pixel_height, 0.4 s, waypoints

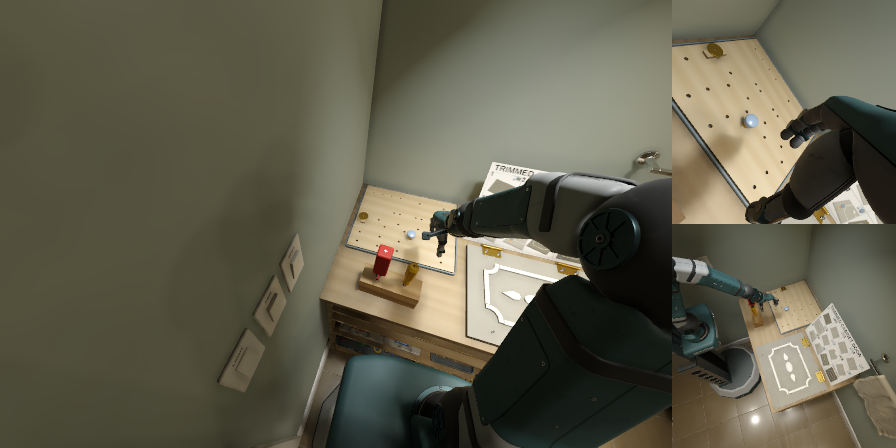R 296 607 425, 9 99 -8, 9 7 99, 78, tips 16 1 124, 21 94 125, 4 93 125. Base. Camera 816, 0 78 63, 100 0 0

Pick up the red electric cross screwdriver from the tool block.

R389242262486486515501t500500500i500500500m500500500 B500500500
